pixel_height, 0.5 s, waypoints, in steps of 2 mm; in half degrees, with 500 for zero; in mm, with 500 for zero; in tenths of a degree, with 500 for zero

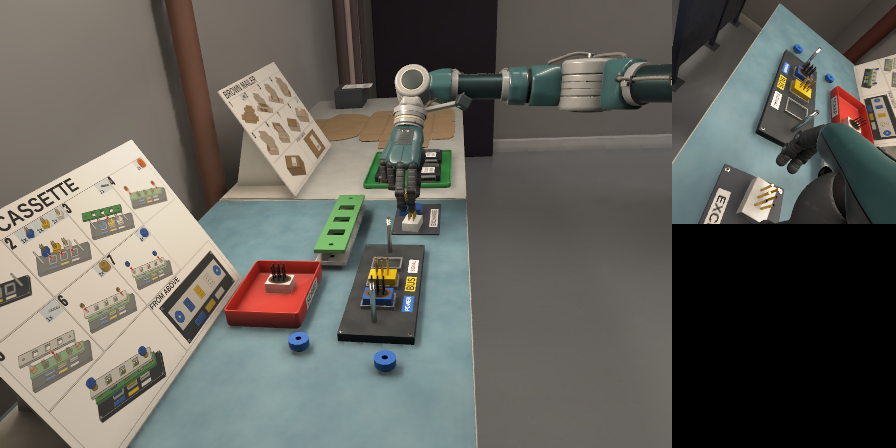R 113 407 982, 1 100 0, -36 0 -93, 55, tips 15 11 125, 24 81 125, 6 82 125, -10 40 66, -22 39 59. Base. Camera 1325, -4 42 91, 100 9 0

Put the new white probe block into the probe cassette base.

R412213441500500500501t500501500i500499500m500499500r500500499l500500500 B500500500
